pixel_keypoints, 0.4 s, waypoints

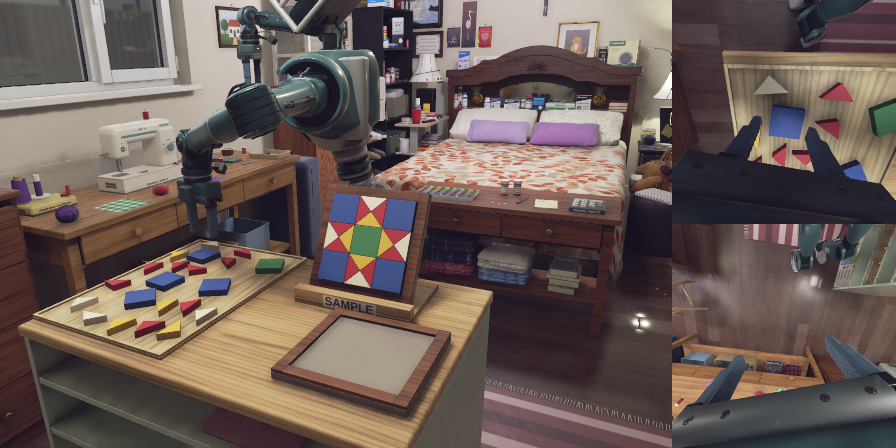R -282 -483 1782, 3 95 31, -13 31 -94, 110. L -315 14 1245, 3 95 31, 77 17 -62, 62. Base. Camera 461, -3 -95 -31

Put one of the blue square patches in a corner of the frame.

R414232500 L362447492380525494357517490 B500500500
